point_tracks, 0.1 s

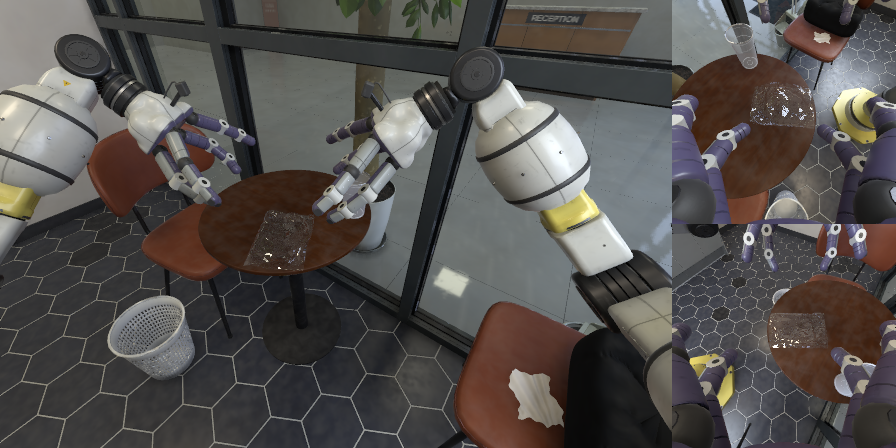R -13 -100 664, -77 48 43, 5 -63 78, 202, tips 29 -153 213, 29 157 212, -29 101 234, -29 -101 234. L -265 -123 727, 70 58 42, -5 63 -78, 202, tips 29 142 222, 29 -146 219, -29 -76 235, -29 75 235. Camera 1278, 0 -78 -63
0: (372.5, 148.0, 0.612)
1: (325.4, 207.4, 0.578)
2: (332.1, 157.0, 0.751)
3: (0.029, -0.153, 0.213)
4: (0.029, 0.157, 0.212)
5: (-0.029, 0.101, 0.234)
6: (-0.029, -0.101, 0.234)
10: (184.6, 140.3, 0.677)
11: (212.0, 198.8, 0.641)
12: (242.0, 154.1, 0.814)
13: (0.029, 0.142, 0.222)
14: (0.029, -0.146, 0.219)
15: (-0.029, -0.076, 0.235)
16: (-0.029, 0.075, 0.235)

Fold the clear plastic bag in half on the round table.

done
